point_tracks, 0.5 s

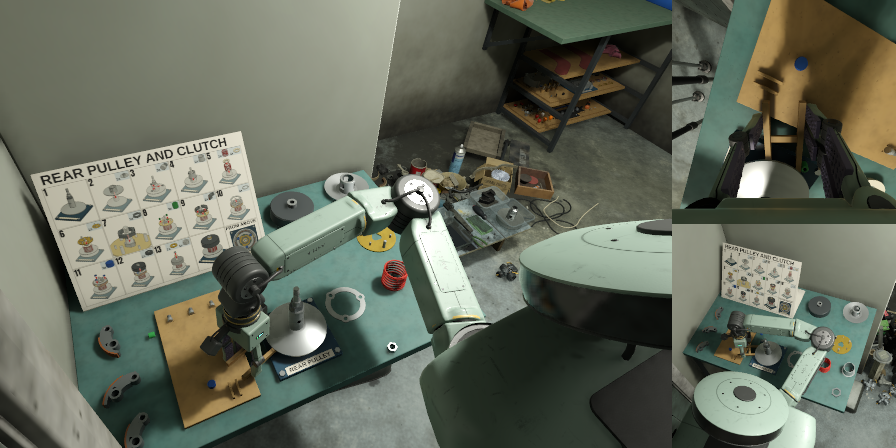R -178 262 869, -11 74 66, -78 -47 40, 51. Base. Camera 1699, 7 -70 -71
0: (241.8, 320.8, 0.790)
1: (256.5, 368.7, 0.855)
2: (231.0, 347.0, 0.883)
base: (0.000, 0.000, 0.000)

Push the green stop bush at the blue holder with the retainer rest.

0: (237.9, 322.2, 0.787)
1: (251.1, 368.5, 0.854)
2: (229.1, 349.6, 0.879)
